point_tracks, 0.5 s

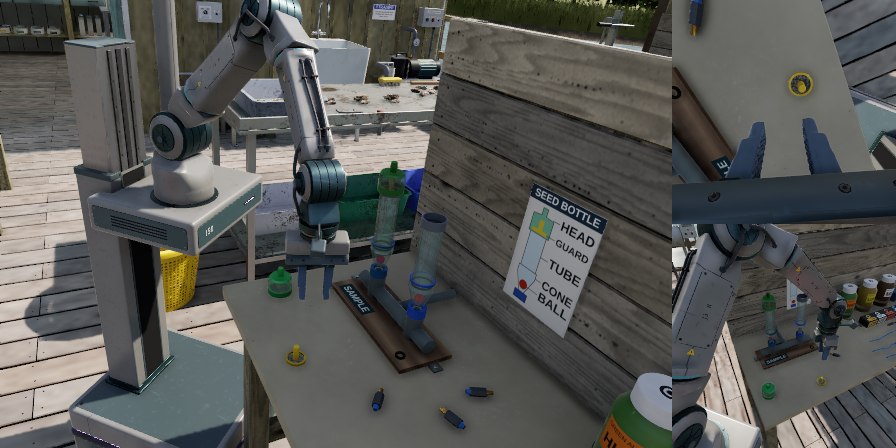R -41 127 927, -8 89 45, -99 -2 -13, 34. Camera 701, 8 -89 -46
0: (316.9, 234.6, 0.873)
1: (327.4, 290.7, 0.931)
2: (298.8, 290.7, 0.924)

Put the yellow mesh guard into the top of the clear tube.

0: (299.4, 277.6, 0.903)
1: (310.6, 329.4, 0.961)
2: (282.7, 329.7, 0.954)
